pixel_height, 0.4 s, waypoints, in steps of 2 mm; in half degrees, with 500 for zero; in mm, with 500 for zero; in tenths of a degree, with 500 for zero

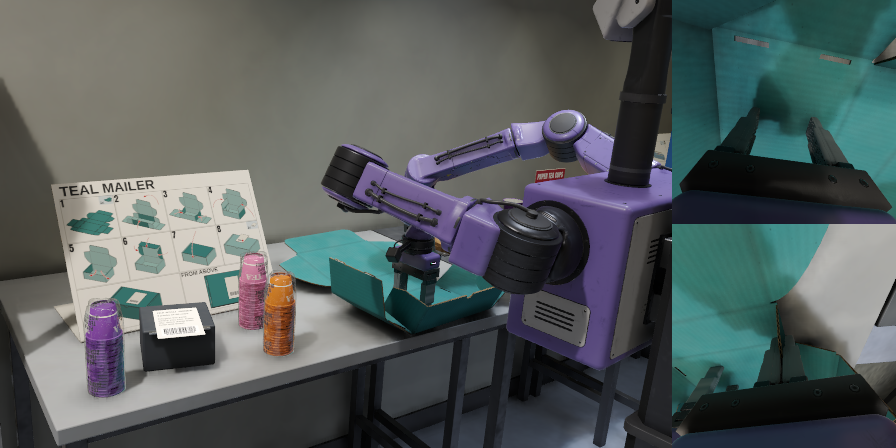R 246 491 1503, 12 98 -16, 78 1 63, 7. L 194 532 1317, 0 100 0, -63 0 78, 67. Base. Camera 1347, 1 26 96, 100 -5 0

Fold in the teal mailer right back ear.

R436260431546500535494 L411307403500500500501 B500500500
